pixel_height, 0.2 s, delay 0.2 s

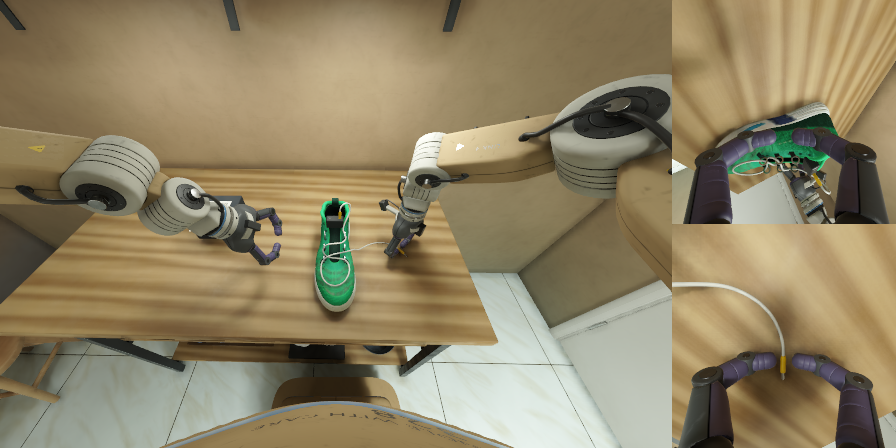R 176 519 366, 0 100 0, 74 0 67, 15, tips 0 -16 130, 0 16 131. L -131 418 323, 43 82 38, 1 -42 91, 15, tips 0 16 130, 0 -16 131. Base. Head 0 48. Camera 520, 0 75 67, 100 0 0

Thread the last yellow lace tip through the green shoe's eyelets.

R397249000500500500489t500506500i500495500 L279239102500500500499t500500500i500500500 B500500500 E500499
